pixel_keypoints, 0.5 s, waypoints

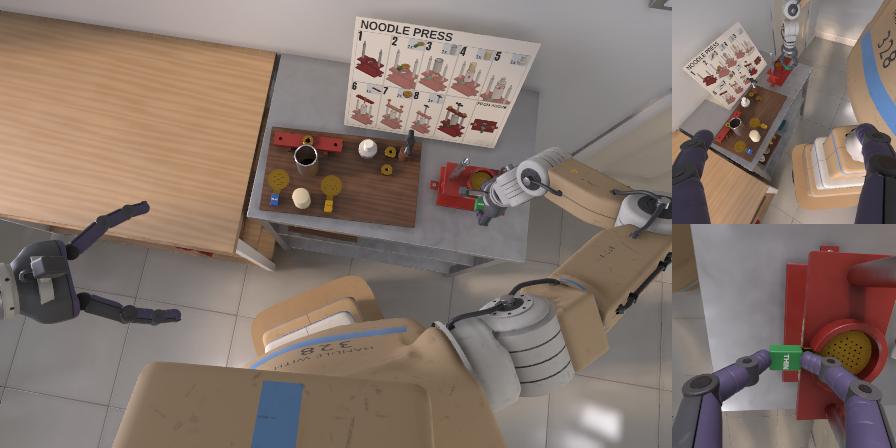R 358 -47 1070, 1 12 99, 17 -98 12, 23, tips 0 -19 145, 0 21 146. L -235 48 559, 72 -14 68, 34 92 -17, 126, tips 0 75 146, 0 -74 147. Base. Camera 1921, 0 -19 -98

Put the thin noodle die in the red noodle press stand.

R660457500641486500644455500t500495500i500505501 L209586500333635500303477500
